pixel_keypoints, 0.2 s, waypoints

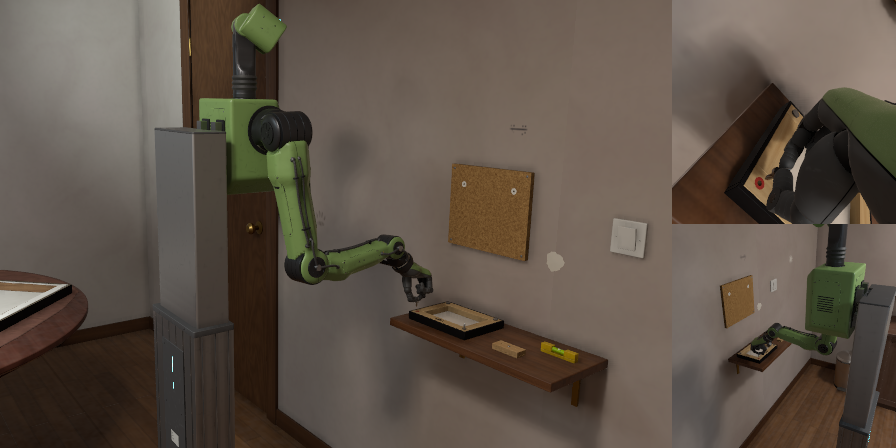R 249 234 1898, 17 98 11, 71 -20 67, 0, tips 19 37 106, 19 53 108, 7 44 68, -10 41 61. Base. Camera 1517, 2 -98 -19

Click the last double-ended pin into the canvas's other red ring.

R575557500580617500584614500t500502499i500497499m500500500r500500500 B500500500
